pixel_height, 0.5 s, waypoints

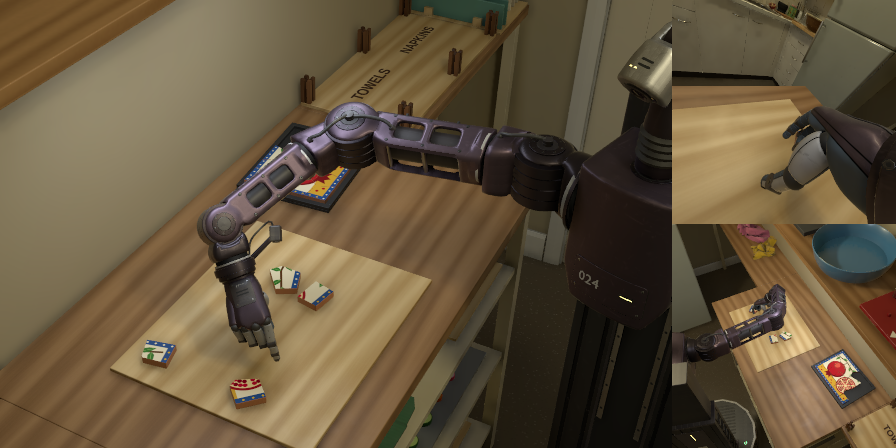R -96 1079 1118, 29 96 6, 18 0 -98, 38, tips 12 5 104, 13 74 106, 6 36 62, -8 33 56, -18 33 50. Base. Camera 1138, 0 60 80, 100 -1 0

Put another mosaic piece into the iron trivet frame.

R272339059500500500499t501500501i500499500m500500500r500500500l500500500 B579522500
